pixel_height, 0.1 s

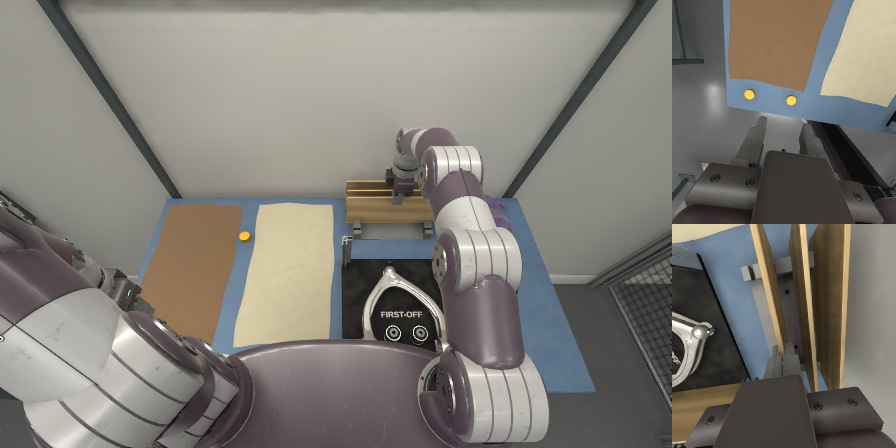R 183 748 593, 0 100 0, 0 0 100, 5. L -404 624 202, 0 100 0, 100 0 -1, 48. Base. Head 0 56. Camera 892, 0 83 56, 100 0 0

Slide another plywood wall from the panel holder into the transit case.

R397195163500500500495 L132314267 B500500500
